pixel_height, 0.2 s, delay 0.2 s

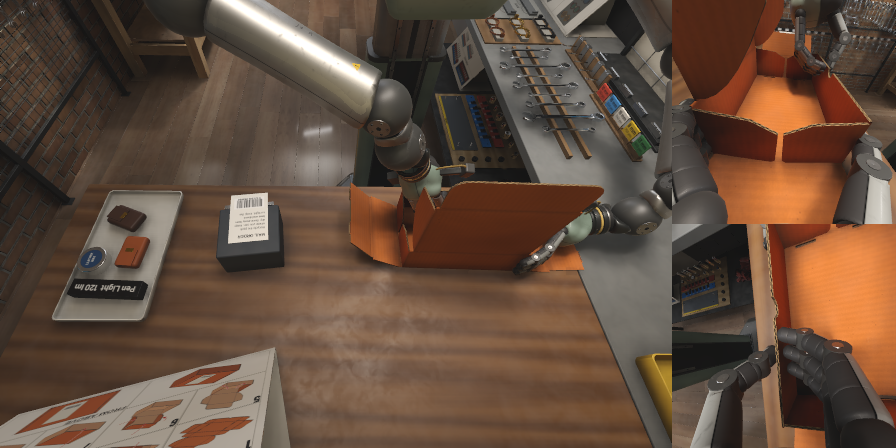R 220 549 410, 49 84 23, -4 28 -96, 2, tips 0 -13 144, 23 2 143, 0 6 146, -23 10 145. L 377 572 338, -97 24 1, 1 -1 100, 126, tips 0 81 141, 23 -90 137, 0 -88 137, -23 -87 138. Base. Camera 612, 1 86 52, 100 -2 0

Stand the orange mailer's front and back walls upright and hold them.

R432193064483499501525t500487501i500520503m500517500r500513501 L507228038500499500500t500476508i500510505m500506503r500527510 B500500500
